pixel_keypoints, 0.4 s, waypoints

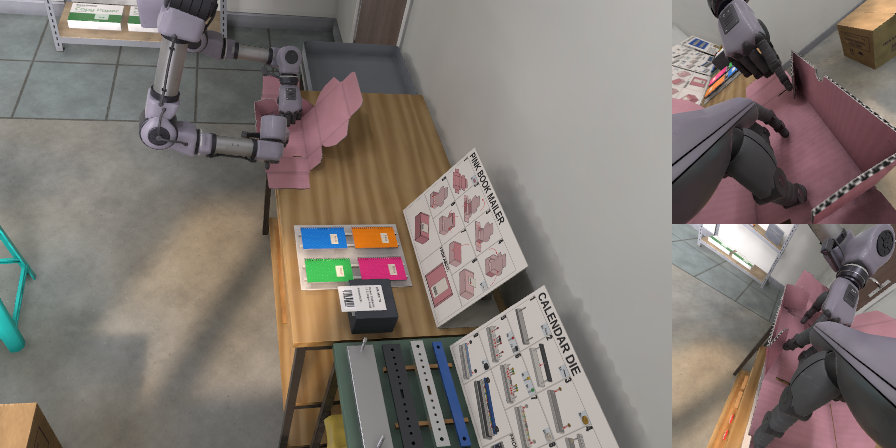R -211 -227 1806, -14 63 77, 5 -77 64, 74, tips 15 -13 123, 26 109 123, 5 43 74, -11 40 66, -27 38 60. L -182 -339 1936, -15 66 74, -15 -76 64, 45, tips 15 -6 124, 24 -87 126, 5 -44 74, -11 -40 66, -27 -38 60. Base. Camera 2039, 14 -66 -73

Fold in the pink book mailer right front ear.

R436352497432408499436381495t500500500i500498501m500499500r500500499l500499500 L449312502444343505447365502t500500500i501495499m500500500r500500501 B500500500
